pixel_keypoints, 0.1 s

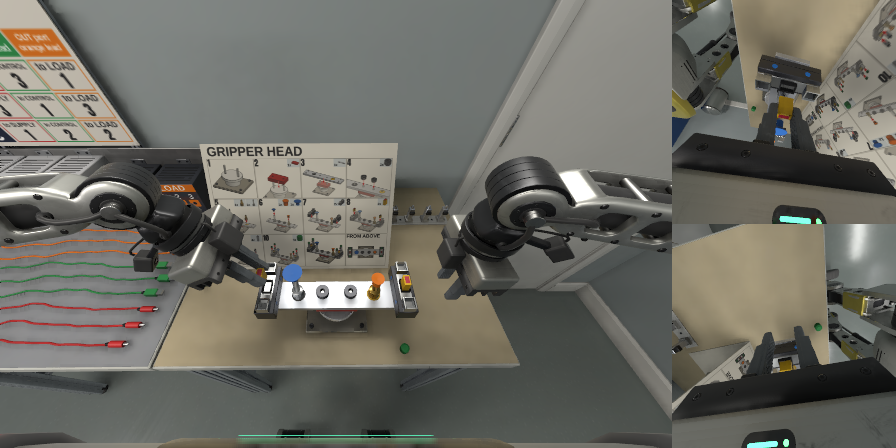R 200 105 396, 0 66 75, 1 75 -66, 29. L -134 85 388, 50 56 65, -1 -75 66, 19. Base. Head 0 49. Camera 1359, 0 -66 -75

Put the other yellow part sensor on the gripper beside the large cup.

L360518505424565488421580520 B500500500 E500500
